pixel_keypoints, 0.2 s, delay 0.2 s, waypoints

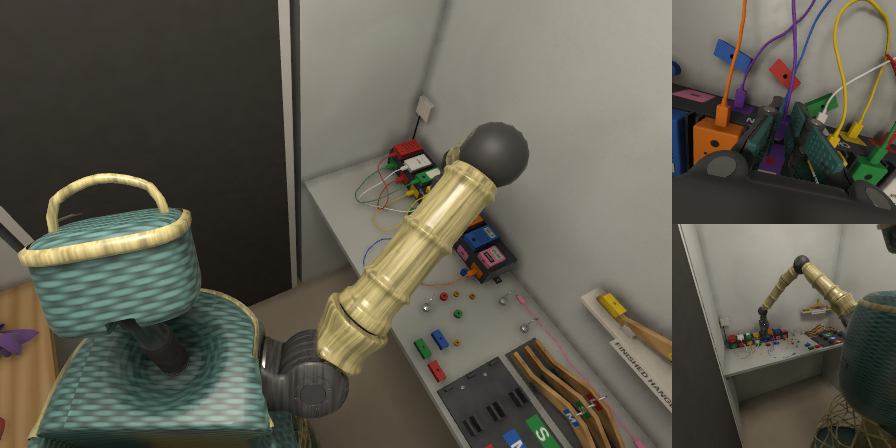R 337 -45 1389, -7 58 81, -46 -74 50, 13. Base. Camera 1180, 6 -58 -81

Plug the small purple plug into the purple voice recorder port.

R610443502602481504598475499
